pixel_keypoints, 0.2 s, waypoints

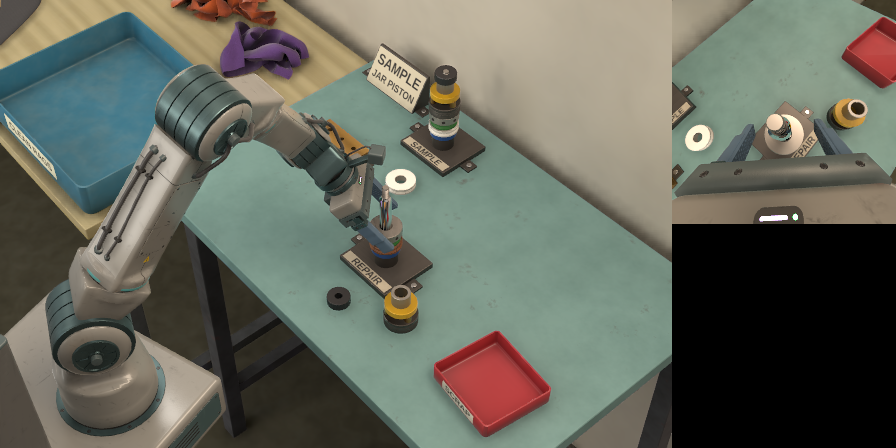R 85 1 1854, 61 58 54, -10 73 -67, 83. Camera 1455, -4 -68 -73

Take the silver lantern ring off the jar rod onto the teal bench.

R506434500550488488549511513
